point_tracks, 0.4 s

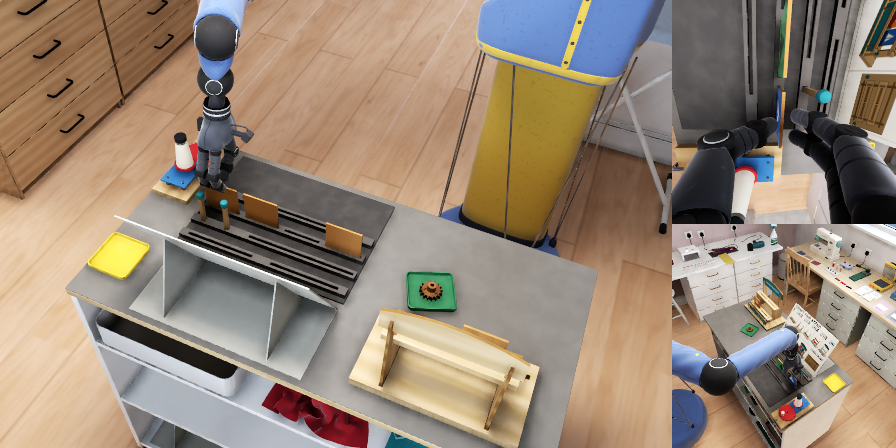R -275 -108 1593, -8 75 65, -39 58 -71, 15, tips 0 -20 177, 15 18 178, -15 17 178. Base. Camera 2095, 3 -67 -74
0: (217.1, 135.0, 1.514)
1: (222.7, 173.6, 1.605)
2: (215.2, 181.4, 1.580)
3: (0.000, -0.020, 0.177)
4: (0.015, 0.018, 0.178)
5: (-0.015, 0.017, 0.178)
base: (0.000, 0.000, 0.000)

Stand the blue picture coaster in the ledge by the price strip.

0: (218.1, 142.1, 1.529)
1: (223.9, 179.6, 1.621)
2: (216.3, 187.5, 1.596)
3: (0.000, -0.019, 0.177)
